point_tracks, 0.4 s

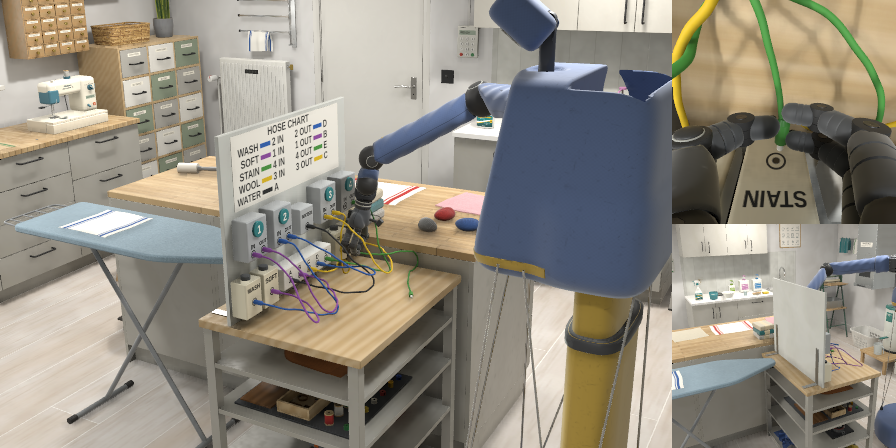R 66 104 3008, -16 92 35, -47 24 -85, 3, tips 0 -16 159, 15 7 161, -15 13 161. Base. Camera 1134, -2 -95 -32
0: (358.9, 221.1, 2.966)
1: (354.8, 250.9, 3.018)
2: (351.8, 252.6, 2.998)
3: (0.000, -0.016, 0.159)
4: (0.015, 0.007, 0.161)
5: (-0.015, 0.013, 0.161)
base: (0.000, 0.000, 0.000)

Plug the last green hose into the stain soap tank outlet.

0: (356.2, 219.9, 2.974)
1: (351.7, 249.7, 3.025)
2: (349.1, 251.1, 3.008)
3: (0.000, -0.008, 0.155)
4: (0.015, 0.000, 0.157)
5: (-0.015, 0.006, 0.157)
